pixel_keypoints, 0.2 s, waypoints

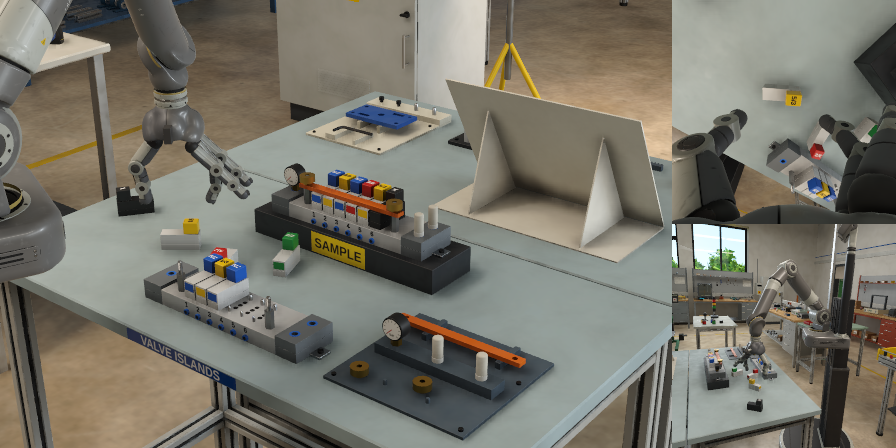R -295 -58 2104, 2 91 41, 100 -1 -3, 100, tips 0 -63 176, 30 125 157, 0 60 178, -30 125 157. Base. Camera 938, -2 -91 -42

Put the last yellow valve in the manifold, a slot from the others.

R338382510312471512376471509t500500500i500500500m500500500r500500500 B500500500
